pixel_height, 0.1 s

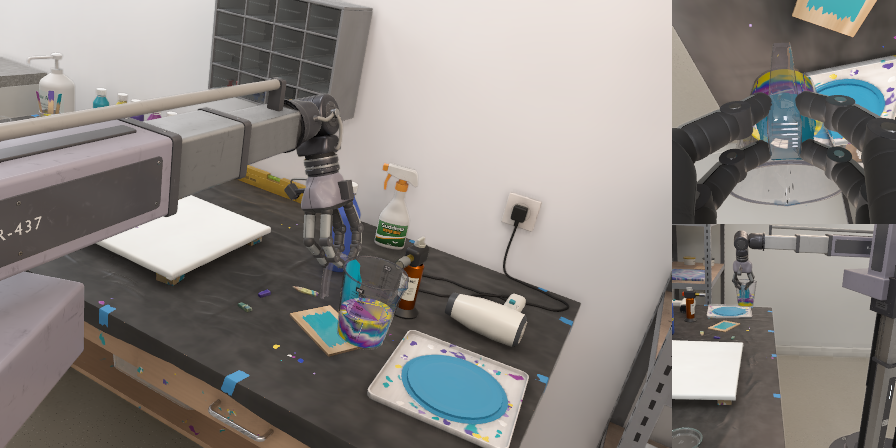R 82 480 982, 32 92 -22, 59 -1 80, 13, tips 18 -14 145, 18 15 146, -18 18 146, -18 -17 146. Camera 691, 6 39 92, 99 -16 0

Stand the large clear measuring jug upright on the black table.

R313256213499500500487t500524488i500461477m500458472r500543470
